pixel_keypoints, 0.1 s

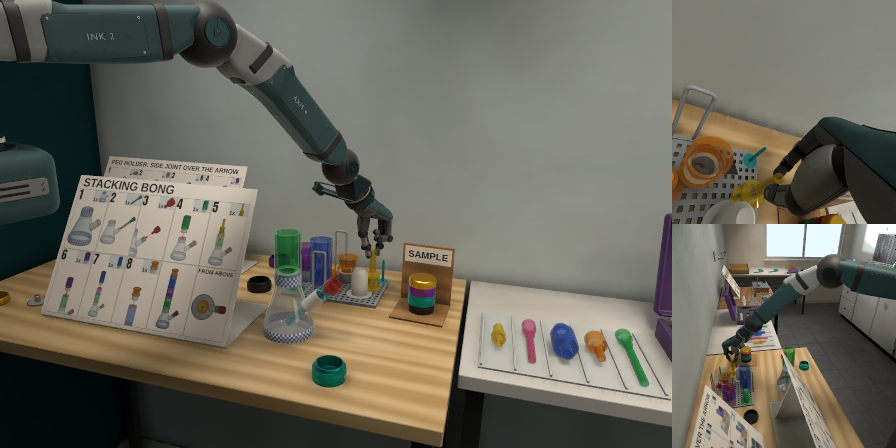R 87 61 1132, -1 96 28, 78 -17 60, 3, tips 16 32 124, 16 57 125, 6 44 71. Base. Camera 466, 2 -96 -27

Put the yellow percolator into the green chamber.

R539443488536522489542520486t501510497i502489497m500500498 B500500500
